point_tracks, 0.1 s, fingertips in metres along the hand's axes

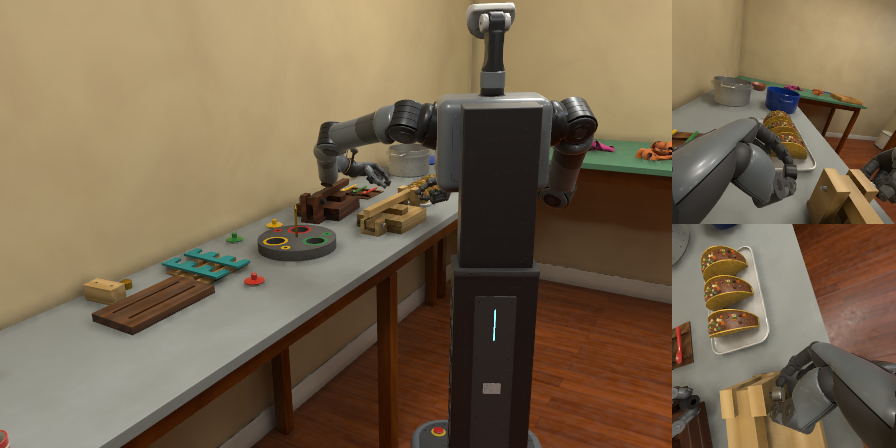R 307 -101 2294, -87 39 31, 50 64 59, 12, tips 16 26 123, 25 65 125, 6 45 64, -14 43 57. L 182 -153 2385, 75 66 -7, -42 38 -82, 6, tips 15 -30 123, 25 -60 124, 6 -45 67, -13 -41 59. Base. Camera 712, -4 -95 -31
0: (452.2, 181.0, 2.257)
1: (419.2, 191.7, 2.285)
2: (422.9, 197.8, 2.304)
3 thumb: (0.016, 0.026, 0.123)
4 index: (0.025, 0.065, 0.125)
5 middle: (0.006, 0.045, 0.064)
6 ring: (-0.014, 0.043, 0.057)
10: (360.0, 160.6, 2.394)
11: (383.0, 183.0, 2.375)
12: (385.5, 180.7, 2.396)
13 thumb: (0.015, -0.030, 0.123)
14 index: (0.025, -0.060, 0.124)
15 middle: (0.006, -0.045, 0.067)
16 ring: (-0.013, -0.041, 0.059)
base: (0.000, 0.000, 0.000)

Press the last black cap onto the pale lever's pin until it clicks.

0: (452.2, 180.9, 2.257)
1: (418.9, 191.2, 2.284)
2: (423.2, 198.1, 2.305)
3 thumb: (0.017, 0.023, 0.123)
4 index: (0.025, 0.069, 0.125)
5 middle: (0.006, 0.045, 0.070)
6 ring: (-0.014, 0.042, 0.061)
10: (360.0, 160.6, 2.393)
11: (383.3, 182.7, 2.377)
12: (385.2, 180.9, 2.393)
13 thumb: (0.016, -0.035, 0.122)
14 index: (0.025, -0.054, 0.123)
